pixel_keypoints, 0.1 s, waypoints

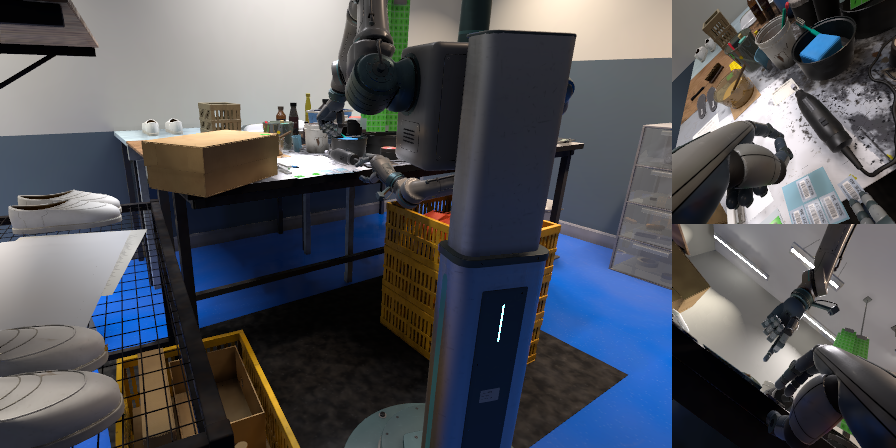R 85 -178 1411, -57 8 82, -20 -98 -5, 27, tips 15 26 122, 24 69 123, 6 69 123, -9 32 78, -19 32 70. L 2 -283 1411, 13 98 12, 57 2 -82, 0, tips 33 -78 94, 29 -110 116, 6 -29 74, -8 -26 69, -19 -28 64. Camera 1083, 1 -95 -32

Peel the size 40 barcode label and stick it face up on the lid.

R548409502526432502522407501t500500500i500501500m500500500r500500500l500500501 L495319501501373500498374500t500499500i500500500m500501500r500500499l500499502
